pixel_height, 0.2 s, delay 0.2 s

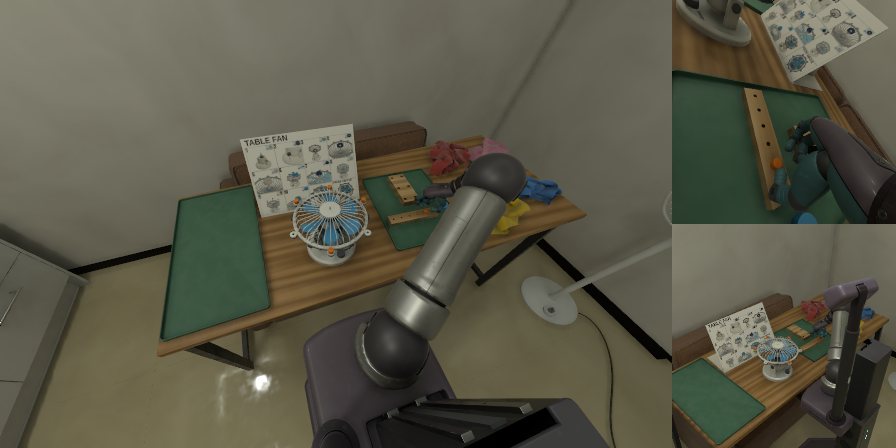R 360 668 596, -3 100 1, -89 -4 46, 15, tips 18 26 106, 17 68 108, 7 44 75, -10 40 66, -21 39 59. Base. Camera 708, 0 79 61, 100 0 0

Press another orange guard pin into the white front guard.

R424211019500500500501t500500500i500501501m500500499r500501499l499500500 B500500500
